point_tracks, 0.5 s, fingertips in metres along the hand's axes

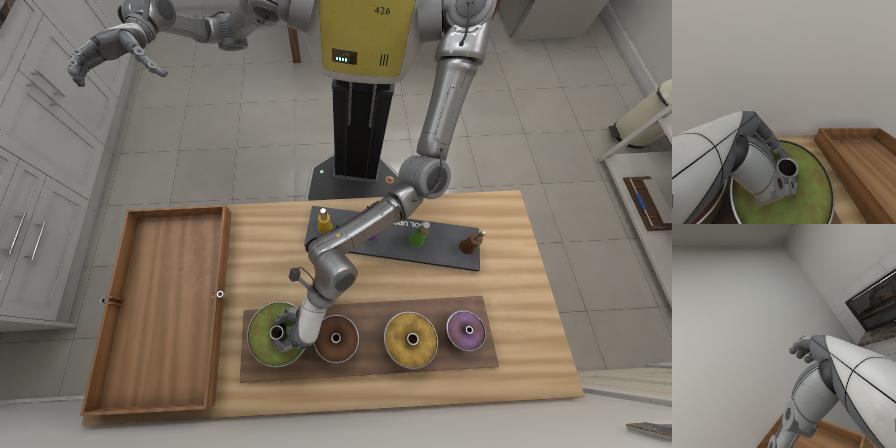R -474 -328 687, 36 91 -19, -88 26 -39, 104, tips 6 -32 121, 25 132 121, 7 134 121, -11 133 118. L -144 270 773, -70 33 63, -9 -92 38, 15, tips 15 -28 134, 17 -72 135, 7 -47 70, -11 -44 62. Base. Camera 937, -1 -38 -92
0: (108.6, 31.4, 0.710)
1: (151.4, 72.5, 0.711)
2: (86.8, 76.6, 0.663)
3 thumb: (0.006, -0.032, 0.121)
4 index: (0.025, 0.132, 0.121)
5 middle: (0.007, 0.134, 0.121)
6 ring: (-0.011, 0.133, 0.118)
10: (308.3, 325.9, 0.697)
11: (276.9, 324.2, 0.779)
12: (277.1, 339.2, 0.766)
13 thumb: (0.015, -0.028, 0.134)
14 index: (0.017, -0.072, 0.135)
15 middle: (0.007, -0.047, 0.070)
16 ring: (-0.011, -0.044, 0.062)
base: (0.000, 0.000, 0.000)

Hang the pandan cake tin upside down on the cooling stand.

0: (90.2, 60.8, 0.678)
1: (155.3, 75.0, 0.695)
2: (107.3, 104.6, 0.638)
3 thumb: (0.008, -0.019, 0.128)
4 index: (0.025, 0.111, 0.135)
5 middle: (0.007, 0.111, 0.135)
6 ring: (-0.011, 0.112, 0.131)
10: (301.7, 317.0, 0.602)
11: (266.9, 317.2, 0.683)
12: (266.3, 327.2, 0.675)
13 thumb: (0.018, -0.053, 0.126)
14 index: (0.020, -0.047, 0.126)
15 middle: (0.007, -0.048, 0.068)
16 ring: (-0.011, -0.046, 0.060)
base: (0.000, 0.000, -0.001)
